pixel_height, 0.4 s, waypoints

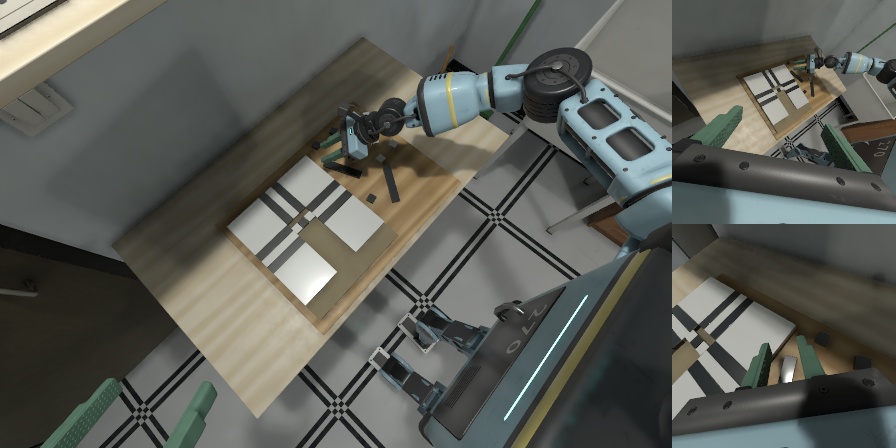R -38 729 456, -76 64 -4, -6 0 100, 36. L -191 350 -65, 16 67 73, 97 -25 1, 110. Base. Camera 806, -1 95 32, 100 1 0

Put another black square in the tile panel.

R335123057500556503500 L152395456 B500500500
